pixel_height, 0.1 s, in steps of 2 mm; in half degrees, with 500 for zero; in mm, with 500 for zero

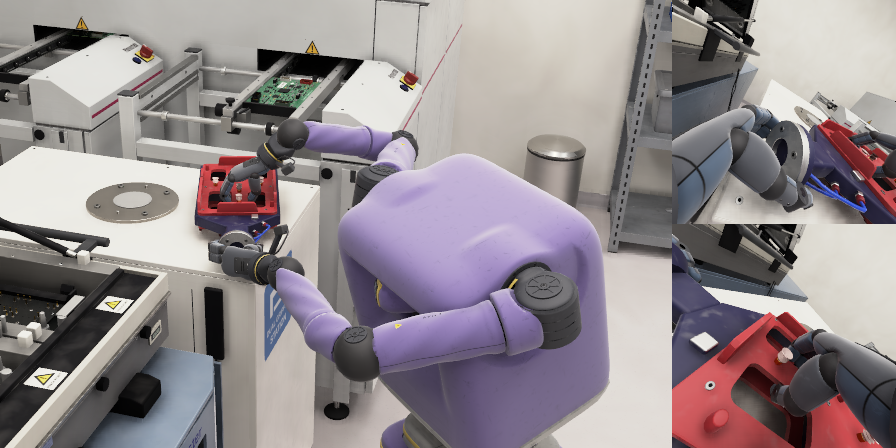R -189 890 1866, -12 99 -2, -99 -12 -9, 14, tips 17 28 104, 26 57 105, 7 57 105. L -177 900 1676, -7 28 96, 100 -1 7, 70, tips 17 4 105, 26 -81 107, 7 -81 107. Camera 1788, 1 45 89, 100 -3 0

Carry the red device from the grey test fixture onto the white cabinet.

R239203450500499500486t503530486i500475487m500486495 L236247444500499500486t502466500i500531495m500515499
